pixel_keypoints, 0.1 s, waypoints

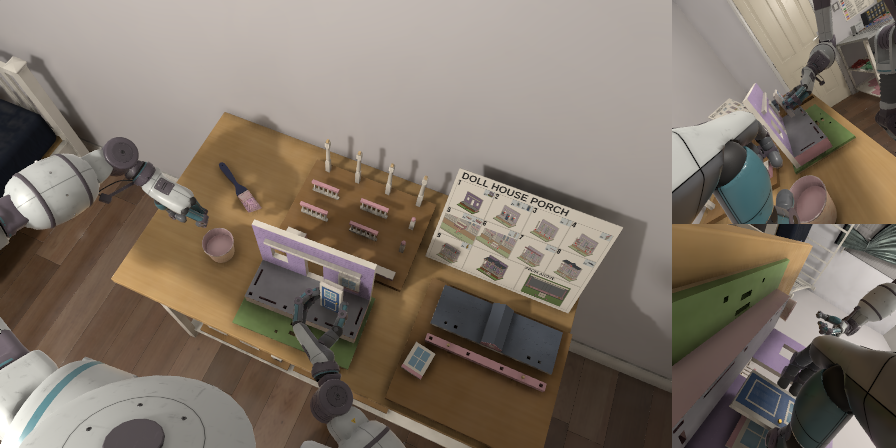R -19 198 1352, 43 -77 47, -90 -37 23, 55, tips 21 20 153, 33 95 154, 9 95 155. L -379 -5 1421, 24 52 82, -90 -21 39, 19, tips 24 -30 133, 26 -86 135, 9 -54 93. Base. Camera 1441, 0 -45 -89

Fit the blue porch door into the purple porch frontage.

R449651535482598530462584527t502513499i499494499m500494499 L335458500351492501364498499t500500500i500500500m500500500 B501500500
